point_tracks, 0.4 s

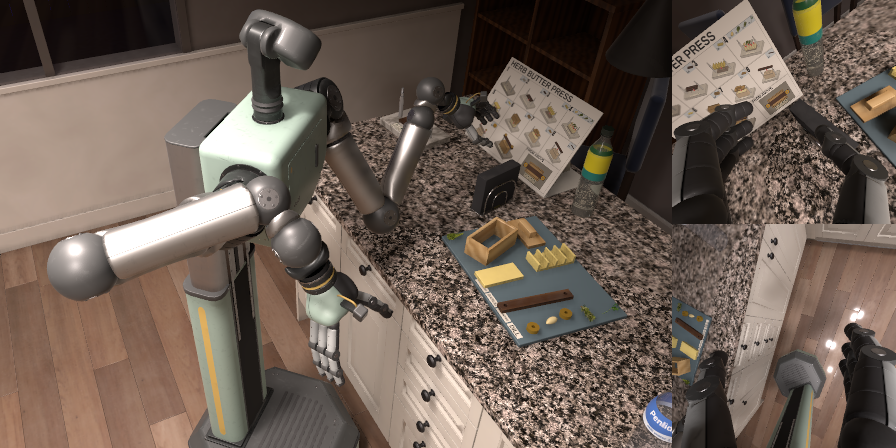R 38 201 1094, 42 74 53, -66 65 -39, 126, tips 0 -75 145, 23 74 147, 0 74 147, -23 74 147. L 438 -270 1836, 79 37 49, -13 88 -46, 71, tips 0 45 145, 23 -42 146, 0 -43 146, -23 -44 147. Base. Camera 1187, 1 -77 -63
0: (327.1, 292.4, 1.031)
1: (383.6, 310.4, 1.123)
2: (328.8, 371.7, 1.066)
3: (0.000, -0.075, 0.145)
4: (0.023, 0.074, 0.147)
5: (0.000, 0.074, 0.147)
6: (-0.023, 0.074, 0.147)
10: (458.6, 109.9, 1.776)
11: (487.1, 142.1, 1.815)
12: (487.7, 116.4, 1.857)
13: (0.000, 0.045, 0.145)
14: (0.023, -0.042, 0.146)
15: (0.000, -0.043, 0.146)
16: (-0.023, -0.044, 0.147)
base: (0.000, 0.000, 0.000)

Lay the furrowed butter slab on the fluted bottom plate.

0: (327.1, 292.3, 1.032)
1: (383.6, 310.3, 1.123)
2: (328.8, 371.6, 1.066)
10: (480.0, 128.9, 1.715)
11: (509.3, 162.7, 1.748)
12: (505.4, 139.4, 1.803)
14: (0.023, -0.043, 0.146)
16: (-0.023, -0.043, 0.147)
